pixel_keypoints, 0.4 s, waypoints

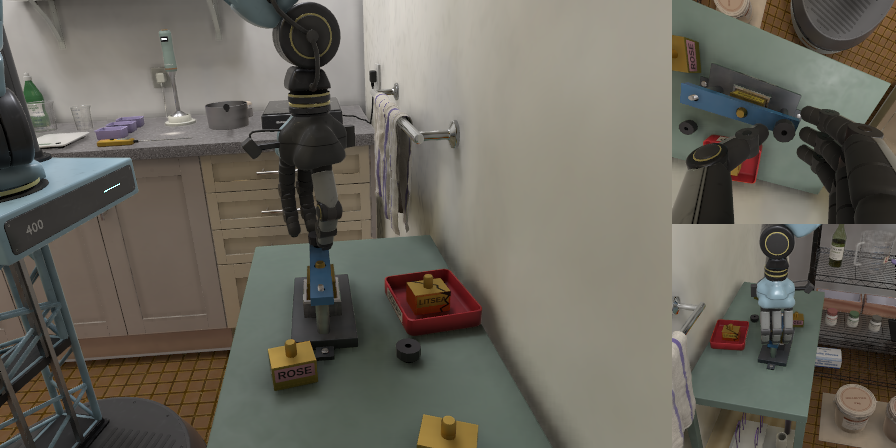R -29 4 747, 5 92 38, -34 -35 88, 41, tips 0 -33 176, 30 30 178, 0 31 178, -30 30 178. Camera 403, -5 -92 -38

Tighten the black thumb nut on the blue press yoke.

R476390501500506521462499483t500500500i500500500m500500500r500499500
